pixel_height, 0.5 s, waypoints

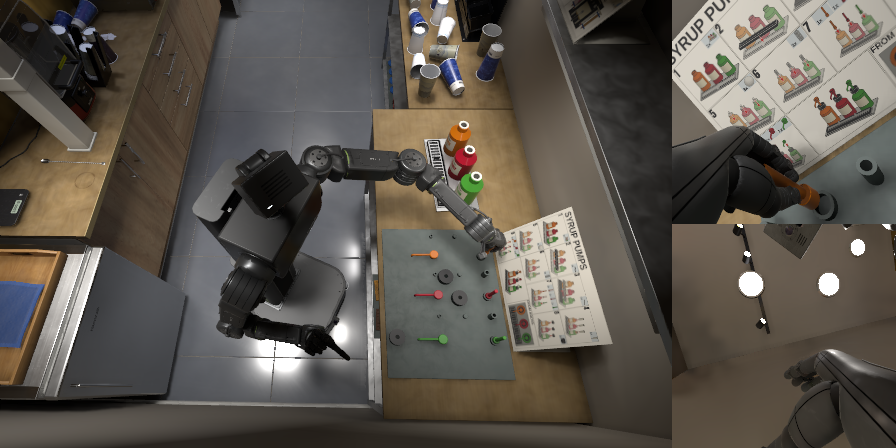R -13 903 75, 65 -57 -50, -51 -82 26, 81, tips 13 -10 103, 18 89 104, 3 90 105, -11 90 102, -24 88 86. L 530 1181 440, 0 100 -1, -100 0 -10, 4, tips 12 -32 105, 20 -48 106, 5 -49 105, -8 -34 50, -18 -33 45. Base. Camera 1275, -1 91 42, 100 1 0

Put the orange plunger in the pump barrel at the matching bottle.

R335349371500499501500t500500500i500500500m500500500r500500500l500500500 L489247096501499500496t501486495i498507498m500507497r499498497l500500499
